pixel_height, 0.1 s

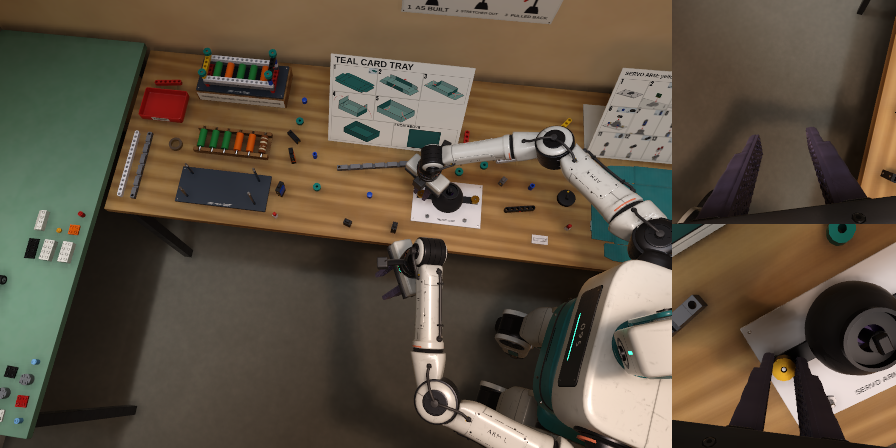R 206 1499 579, 1 100 0, 70 0 -71, 23. L 71 1300 249, -33 94 -9, -27 0 96, 50. Base. Camera 1524, -4 95 30, 100 4 0

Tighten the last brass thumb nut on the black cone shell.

R421192026500553500490 L384284225 B500500500
